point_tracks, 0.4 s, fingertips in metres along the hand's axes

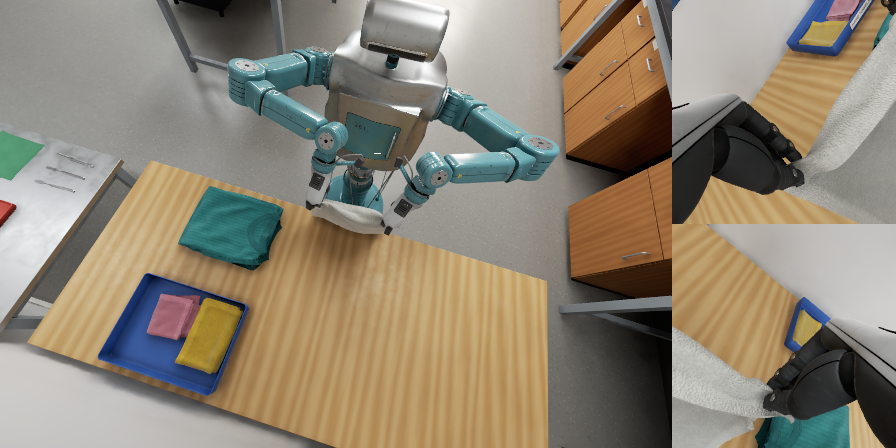R -53 -64 813, -3 28 96, -47 84 -26, 1, tips 14 35 126, 20 50 125, 4 50 125. L 156 -1 799, -2 29 96, 59 -77 25, 2, tips 14 -35 126, 22 -53 126, 3 -51 126. Base. Camera 1887, 7 -36 -93
0: (316.3, 186.0, 0.697)
1: (319.4, 199.3, 0.815)
2: (316.1, 204.8, 0.810)
3 thumb: (0.014, 0.035, 0.126)
4 index: (0.020, 0.050, 0.125)
5 middle: (0.004, 0.050, 0.125)
10: (396.5, 209.2, 0.684)
11: (388.7, 219.8, 0.802)
12: (384.8, 225.4, 0.796)
13 thumb: (0.014, -0.035, 0.126)
14 index: (0.022, -0.053, 0.126)
15 middle: (0.003, -0.051, 0.126)
base: (0.000, 0.000, 0.000)

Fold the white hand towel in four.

0: (314.6, 193.0, 0.694)
1: (317.4, 206.6, 0.811)
2: (314.2, 211.9, 0.806)
3 thumb: (0.016, 0.053, 0.120)
4 index: (0.020, 0.039, 0.122)
5 middle: (0.005, 0.046, 0.124)
10: (394.9, 216.7, 0.681)
11: (386.8, 227.2, 0.798)
12: (383.3, 232.4, 0.792)
13 thumb: (0.017, -0.055, 0.119)
14 index: (0.021, -0.042, 0.121)
15 middle: (0.004, -0.045, 0.123)
